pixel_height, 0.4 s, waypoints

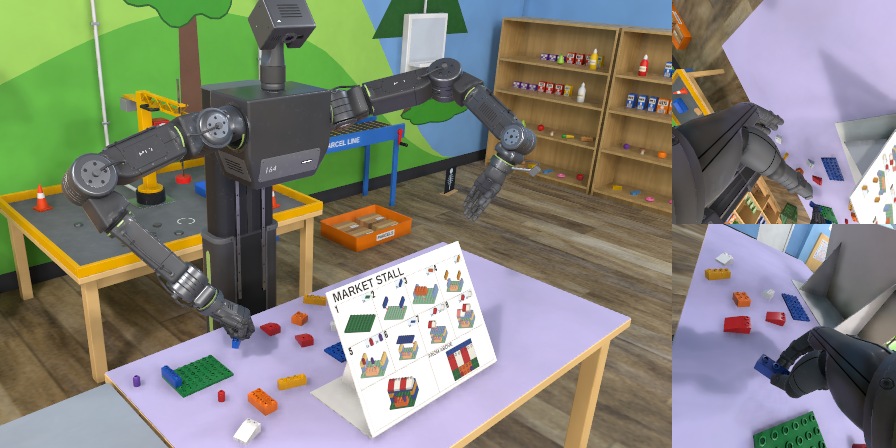R -205 811 1296, -1 97 25, 100 0 5, 9, tips 14 29 103, 17 51 104, 7 50 105, -8 34 49, -15 29 50. L 378 564 1523, -57 60 -56, -1 -69 -73, 81, tips 13 10 103, 18 -89 104, 3 -90 105, -11 -90 102, -24 -88 86. Base. Camera 865, 1 37 93, 100 -3 0

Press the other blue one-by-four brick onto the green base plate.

R228336060501463497491t503534480i500482492m497482490r500500500l501500500 L476209301i500500500m500500500 B500500500
